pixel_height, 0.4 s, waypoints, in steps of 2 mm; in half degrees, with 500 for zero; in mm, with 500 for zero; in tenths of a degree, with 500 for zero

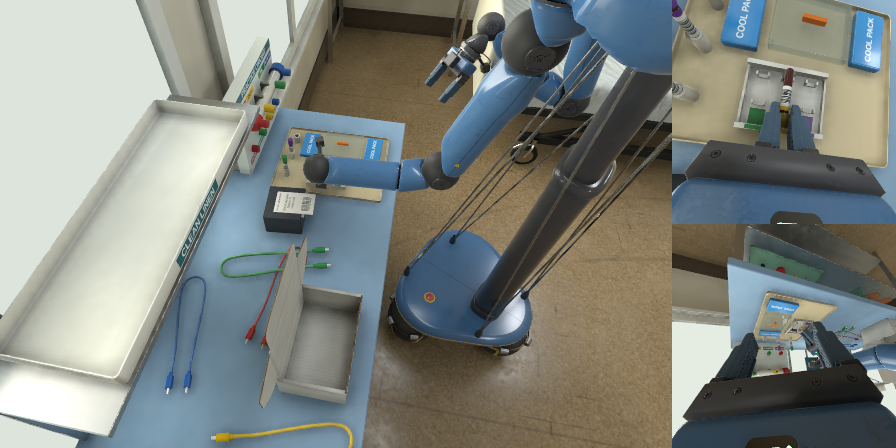R 319 803 1087, -56 80 -21, 35 0 -94, 78. L -24 981 888, 10 79 61, 99 0 -16, 15. Base. Camera 1860, 0 81 58, 100 -1 0

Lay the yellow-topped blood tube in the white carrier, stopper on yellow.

R436089529501500500500 L326177434500501500515 B500500500
